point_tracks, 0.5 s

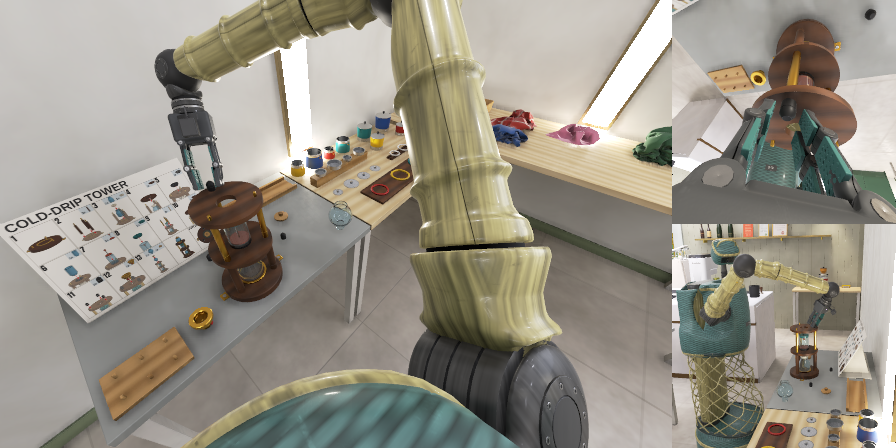R -301 -102 607, 15 96 23, 96 -20 21, 34. Camera 669, 0 -73 -68
0: (192.5, 126.0, 0.580)
1: (194.6, 181.4, 0.601)
2: (218.8, 177.5, 0.613)

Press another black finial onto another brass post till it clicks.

0: (185.1, 109.8, 0.557)
1: (187.1, 168.0, 0.578)
2: (212.4, 164.4, 0.589)
